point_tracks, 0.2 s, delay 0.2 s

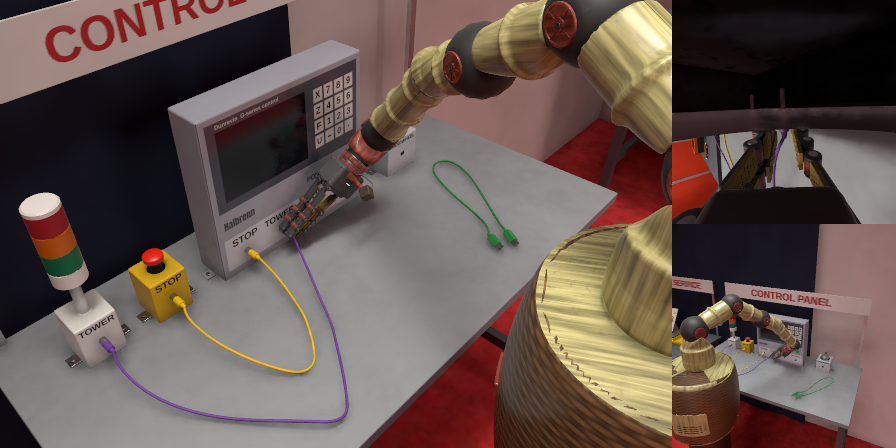R -90 11 1300, -66 74 13, 47 28 83, 21. Base. Camera 1735, -2 -78 -63
0: (330.3, 186.7, 1.284)
1: (288.7, 225.2, 1.282)
2: (298.7, 230.4, 1.317)
base: (0.000, 0.000, 0.000)

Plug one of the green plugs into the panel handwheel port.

0: (330.7, 186.8, 1.283)
1: (288.2, 224.9, 1.278)
2: (299.9, 231.0, 1.318)
